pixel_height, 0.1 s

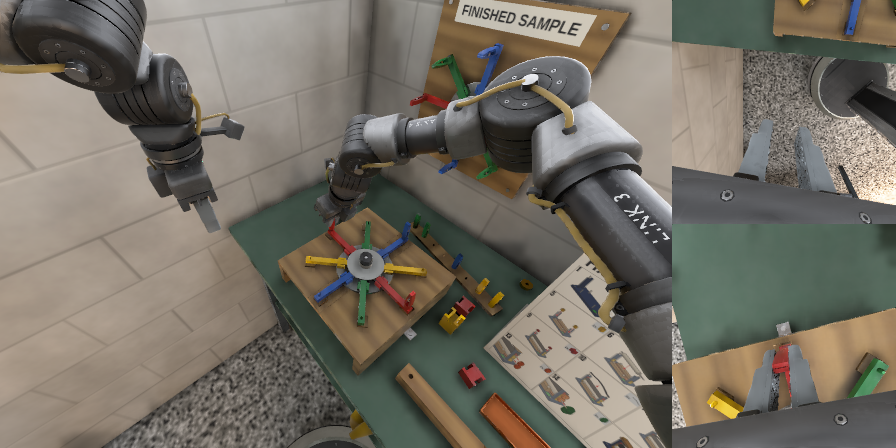R -11 520 498, -20 94 27, 80 0 60, 11. L -213 332 320, 0 100 0, 52 0 -86, 24. Base. Head 0 47. Camera 668, 0 73 68, 100 0 0

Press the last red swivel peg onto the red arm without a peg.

R331221141500500500489 L209218336 B500500500
